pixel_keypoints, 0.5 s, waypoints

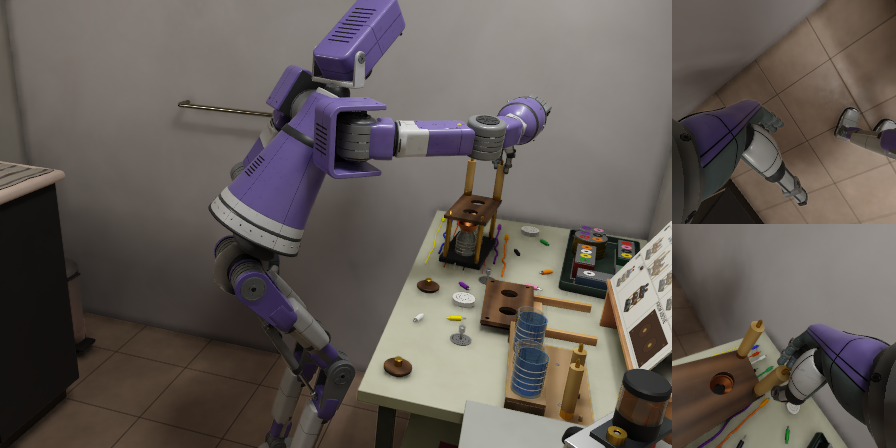R 502 -172 1862, -5 93 37, -19 -37 91, 33, tips 14 23 124, 24 71 125, 6 70 125, -10 40 66. L -248 239 2162, -28 82 -50, -4 -53 -85, 96, tips 15 12 123, 21 -106 124, 4 -106 125, -13 -107 122. Base. Camera 1512, 5 -93 -37

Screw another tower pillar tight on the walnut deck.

R670356500671418499656409501t500499500m500500500r500500500 L440557500
